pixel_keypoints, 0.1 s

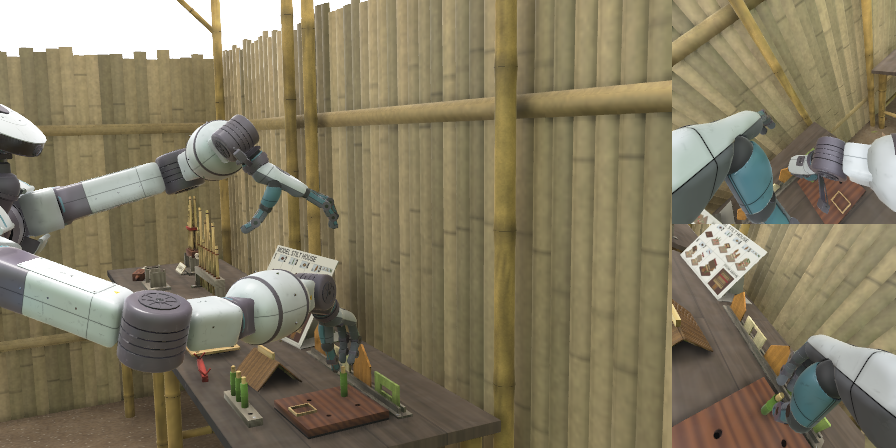R 12 336 1707, 9 97 23, 54 -24 81, 28, tips 21 34 152, 33 83 154, 9 83 154. L -105 22 1607, 2 99 13, -98 5 -20, 119, tips 21 44 130, 30 -159 130, 6 -161 132. Base. Camera 672, -3 -99 -13

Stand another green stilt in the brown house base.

R487623496487697497496687494t500501501i501498500m501498500 L452435500t499500500i500500500m500500500 B500500500
